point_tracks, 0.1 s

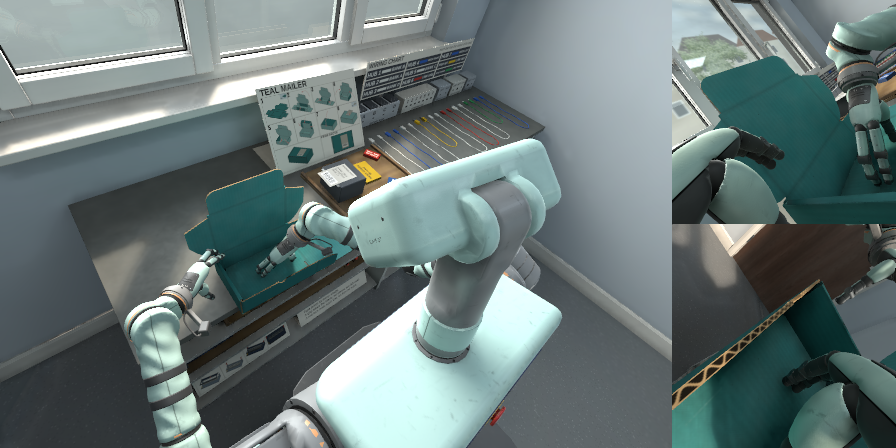R -167 121 939, -27 50 82, -79 37 -49, 81, tips 14 -9 102, 18 86 105, 3 90 105. L -288 124 791, 13 17 98, -15 98 -15, 81, tips 13 11 103, 18 -89 104, 3 -90 105. Base. Camera 1537, 14 -65 -75
0: (282.3, 246.6, 0.841)
1: (291.4, 258.0, 0.964)
2: (260.3, 273.2, 0.914)
3: (0.014, -0.009, 0.102)
4: (0.018, 0.086, 0.105)
5: (0.003, 0.090, 0.105)
10: (186.3, 274.1, 0.673)
11: (210.4, 296.0, 0.783)
12: (218.9, 254.0, 0.798)
13: (0.013, 0.011, 0.103)
14: (0.018, -0.089, 0.104)
15: (0.003, -0.090, 0.105)
base: (0.000, 0.000, 0.000)

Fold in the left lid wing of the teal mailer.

0: (282.0, 248.8, 0.849)
1: (290.1, 260.3, 0.970)
2: (262.6, 274.0, 0.927)
3: (0.017, -0.006, 0.103)
4: (0.020, 0.074, 0.108)
5: (0.004, 0.089, 0.105)
10: (179.8, 275.0, 0.671)
11: (212.2, 295.8, 0.780)
12: (211.5, 253.3, 0.796)
